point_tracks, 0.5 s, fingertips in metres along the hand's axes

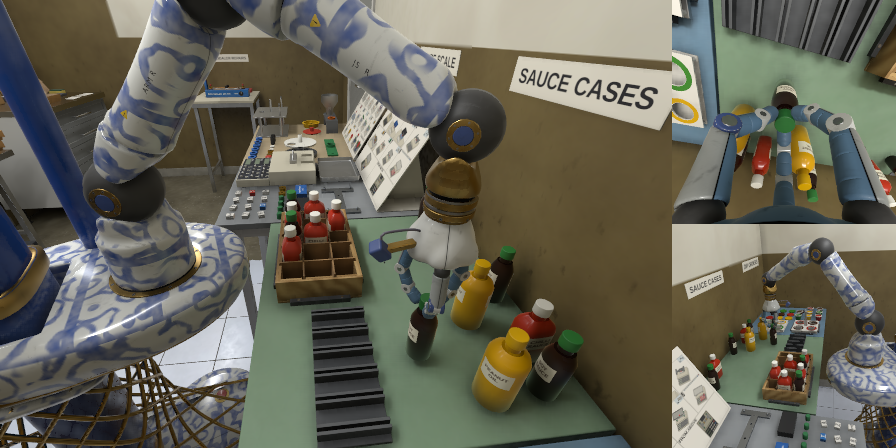R 136 113 450, 0 85 52, 18 -52 84, 18, tips 0 -16 146, 15 9 146, -15 9 146. Base. Camera 465, 0 -85 -53
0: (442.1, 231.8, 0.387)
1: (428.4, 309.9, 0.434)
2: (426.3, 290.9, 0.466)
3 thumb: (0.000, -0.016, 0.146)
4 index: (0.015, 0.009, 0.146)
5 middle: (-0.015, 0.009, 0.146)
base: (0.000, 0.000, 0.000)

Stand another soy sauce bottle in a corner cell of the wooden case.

0: (376.5, 181.1, 0.410)
1: (370.4, 257.3, 0.463)
2: (371.6, 248.3, 0.483)
3 thumb: (0.000, -0.004, 0.140)
4 index: (0.000, 0.000, 0.138)
5 middle: (0.000, 0.000, 0.138)
